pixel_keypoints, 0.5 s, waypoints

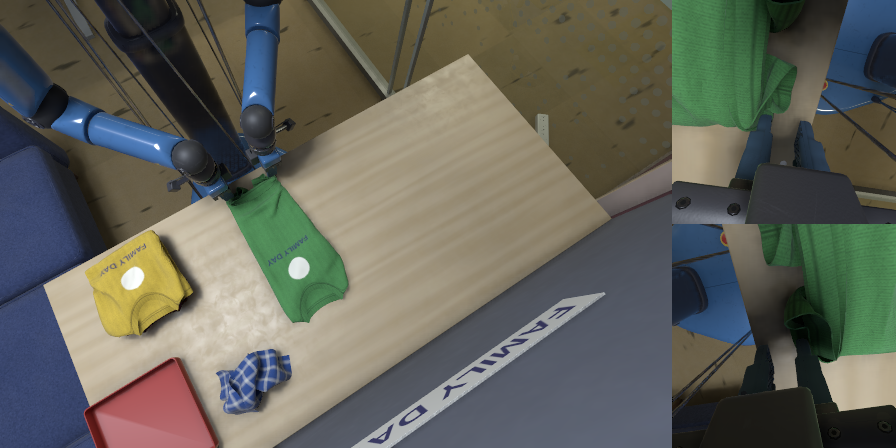R -310 -91 1041, 6 25 97, 53 81 -25, 24. L -192 -160 1061, -5 33 94, -53 -81 25, 24. Base. Camera 993, 0 -29 -96

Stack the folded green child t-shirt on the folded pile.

R368419478383435480390453480 L425374478 B500500500
